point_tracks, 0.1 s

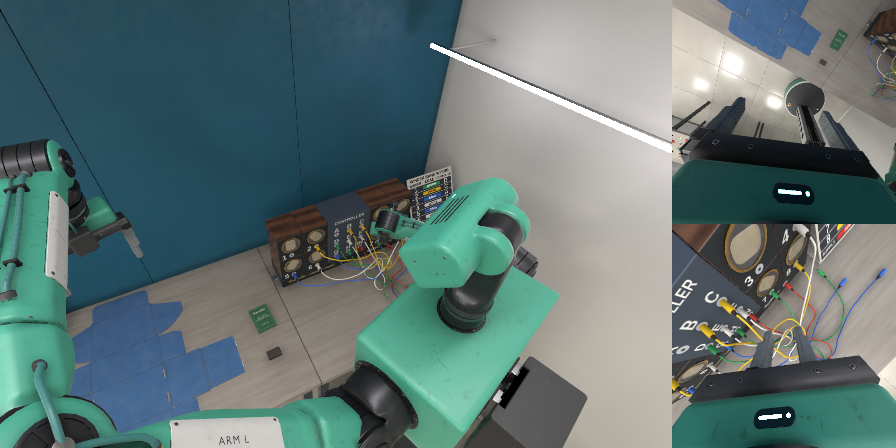R 190 53 1430, 9 28 96, 98 16 -14, 31. L -404 76 632, -1 71 70, 71 -49 50, 110. Base. Camera 1283, 1 -71 -70
0: (385.0, 228.5, 1.315)
1: (377.3, 235.5, 1.434)
2: (390.3, 237.6, 1.427)
10: (65.7, 216.9, 0.548)
11: (138.0, 247.7, 0.665)
12: (59.8, 289.1, 0.600)
base: (0.000, 0.000, 0.000)

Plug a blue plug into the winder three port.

0: (396.2, 224.1, 1.334)
1: (389.4, 231.1, 1.453)
2: (402.2, 233.9, 1.443)
10: (66.0, 216.7, 0.548)
11: (138.2, 247.5, 0.665)
12: (59.9, 288.8, 0.600)
